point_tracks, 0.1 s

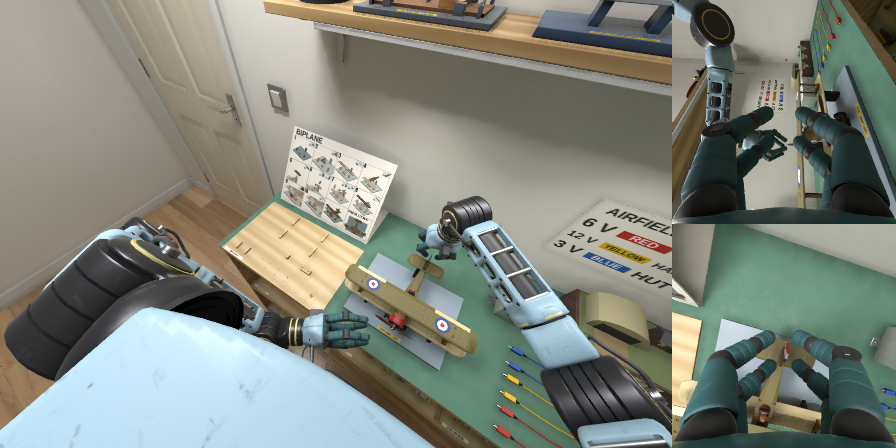R 276 72 664, 9 40 91, 96 22 -19, 16, tips 19 -16 131, 19 16 132, -19 16 131, -19 -16 131. L 60 245 535, 100 -2 -1, 2 64 77, 22, tips 19 19 131, 19 -19 131, -19 -19 131, -19 19 131. Base. Head 33 52. Camera 728, 0 -61 -79
0: (446.9, 233.2, 0.554)
1: (425.5, 246.8, 0.667)
2: (438.7, 249.9, 0.661)
3: (0.019, -0.016, 0.131)
4: (0.019, 0.016, 0.132)
5: (-0.019, 0.016, 0.131)
6: (-0.019, -0.016, 0.131)
10: (308.8, 330.5, 0.536)
11: (360.5, 332.4, 0.551)
12: (361.7, 327.2, 0.519)
13: (0.019, 0.019, 0.131)
14: (0.019, -0.019, 0.131)
15: (-0.019, -0.019, 0.131)
16: (-0.019, 0.019, 0.131)
base: (0.000, 0.000, 0.000)
head: (0.576, 0.907)

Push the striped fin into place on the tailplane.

0: (445.9, 234.4, 0.559)
1: (424.8, 247.7, 0.672)
2: (437.8, 250.7, 0.665)
4: (0.019, 0.015, 0.131)
10: (308.9, 330.4, 0.536)
11: (360.5, 332.3, 0.551)
12: (361.7, 327.1, 0.519)
14: (0.019, -0.020, 0.132)
